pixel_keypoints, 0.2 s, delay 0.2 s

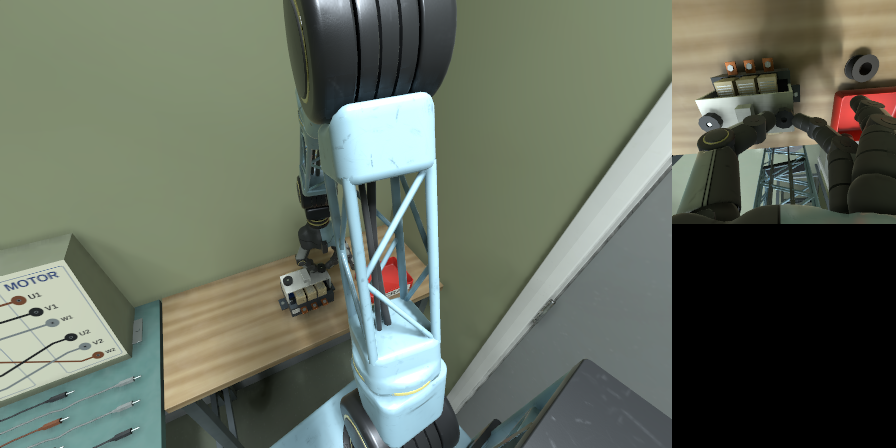R -45 125 877, 1 74 67, 96 -21 21, 21, tips 0 -23 174, 30 95 176, 0 21 177, -30 95 176. Camera 1647, 0 -75 -66

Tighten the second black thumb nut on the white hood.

R482517502481557511488561491t500532484i500499500m500452471r500499501
